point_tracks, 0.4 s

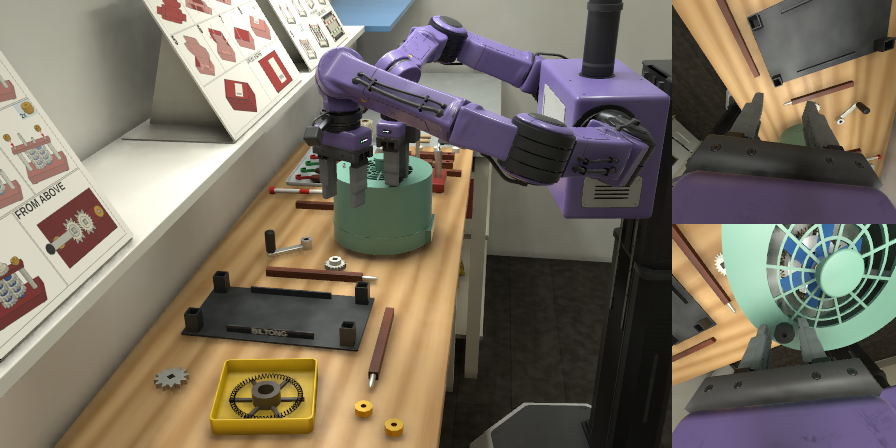R 124 -100 1488, 4 91 41, 45 -38 81, 39. L 13 -51 1259, 3 91 42, -75 -25 61, 55. Base. Camera 704, -3 -91 -41
0: (395.5, 117.7, 1.438)
1: (390.0, 179.2, 1.464)
2: (400.9, 169.7, 1.511)
10: (340.7, 127.1, 1.209)
11: (326.7, 188.8, 1.281)
12: (359.2, 198.7, 1.236)
base: (0.000, 0.000, 0.000)

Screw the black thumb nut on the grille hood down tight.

0: (395.5, 117.9, 1.438)
1: (404.0, 178.6, 1.464)
2: (387.1, 170.5, 1.510)
